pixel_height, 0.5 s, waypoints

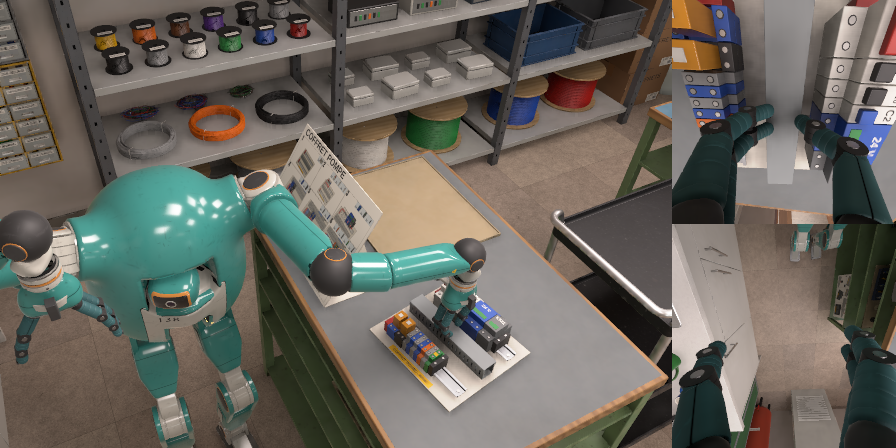R -419 830 624, 0 100 0, 89 0 45, 126, tips 0 -75 146, 12 74 147, -12 74 147. L 300 1149 920, 0 100 0, 80 0 59, 23, tips 0 21 146, 12 -19 147, -12 -19 147. Base. Camera 1215, 1 67 74, 100 -2 0

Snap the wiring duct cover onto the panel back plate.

R069338385 L452323070500500500499t500500499i500500500m500500500 B500500500
